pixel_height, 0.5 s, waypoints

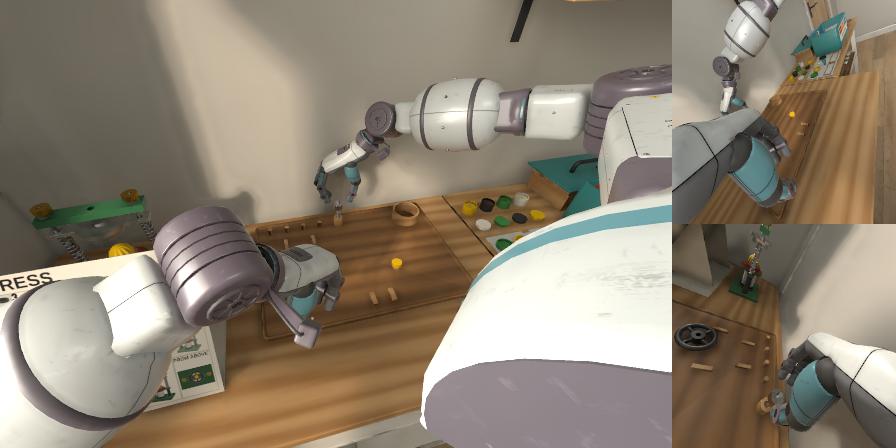R 7 522 714, 0 100 0, -99 0 14, 42, tips 21 27 153, 34 89 155, 9 89 155. L -36 432 272, 0 100 0, -48 0 -88, 36, tips 22 -30 153, 33 -86 155, 9 -86 154. Base. Head -52 42. Camera 639, 0 66 75, 100 0 0

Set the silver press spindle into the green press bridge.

R337202089501500501477t500513500i500488500m500488500 L313311207500500500499t501500500i500500500m500500500 B500500500
